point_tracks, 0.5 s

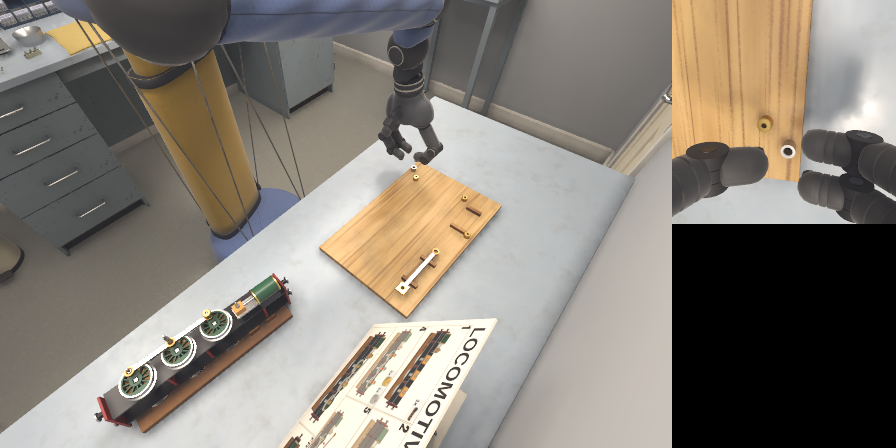R 186 -166 832, 19 63 75, -70 -45 56, 20, tips 0 -22 158, 15 20 160, -15 20 161. Camera 633, -3 -61 -79
0: (408.8, 113.3, 0.742)
1: (416.7, 158.7, 0.821)
2: (403.5, 153.2, 0.843)
3: (0.000, -0.022, 0.158)
4: (0.015, 0.020, 0.160)
5: (-0.015, 0.020, 0.161)

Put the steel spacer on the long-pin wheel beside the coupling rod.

0: (424.1, 116.7, 0.764)
1: (422.9, 160.6, 0.850)
2: (410.1, 153.7, 0.868)
